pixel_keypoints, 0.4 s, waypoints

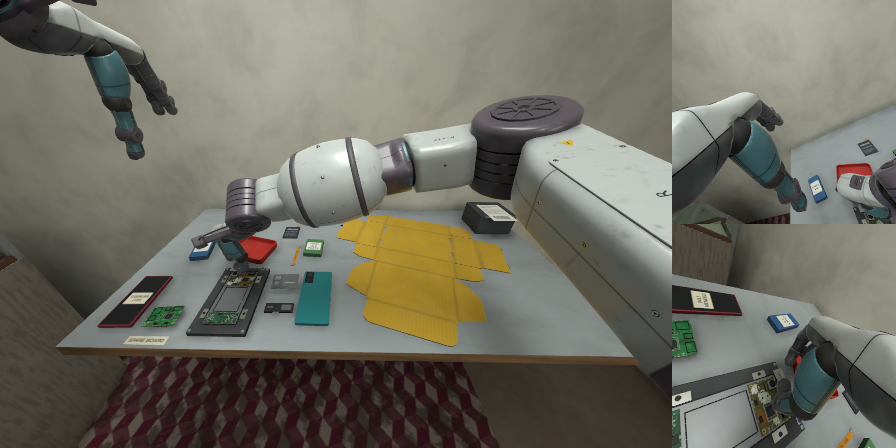R -272 108 607, -5 83 56, -69 -43 58, 14, tips 24 34 133, 26 82 135, 9 54 93. L -321 -173 390, -7 62 78, 13 78 -61, 119, tips 22 14 152, 30 -130 154, 6 -130 154. Base. Camera 1247, 0 -85 -52

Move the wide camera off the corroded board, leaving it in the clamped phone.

R388505479400567474401551496t500499500i500500500m500500500 L264219501 B500500500
